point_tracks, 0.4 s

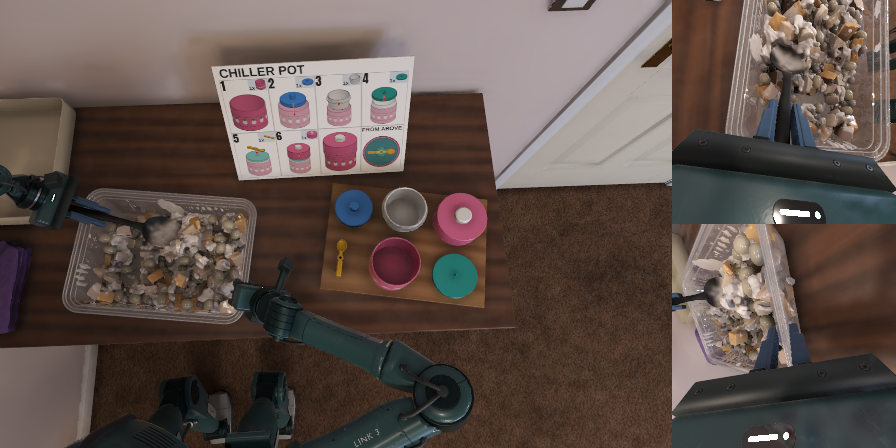R -202 134 955, -52 -16 84, 82 21 54, 16. L -518 -16 960, 60 33 73, -17 94 -29, 19. Base. Camera 1904, 0 -26 -97
0: (263.6, 301.0, 0.854)
1: (235.1, 282.8, 0.945)
2: (250.5, 285.0, 0.965)
10: (40.5, 195.4, 0.872)
11: (97.2, 224.2, 0.954)
12: (102.9, 207.5, 0.965)
base: (0.000, 0.000, 0.000)

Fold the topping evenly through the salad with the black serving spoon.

0: (263.2, 301.1, 0.854)
1: (238.3, 283.4, 0.949)
2: (246.8, 284.5, 0.960)
10: (29.3, 197.7, 0.861)
11: (92.6, 221.6, 0.932)
12: (96.9, 208.6, 0.937)
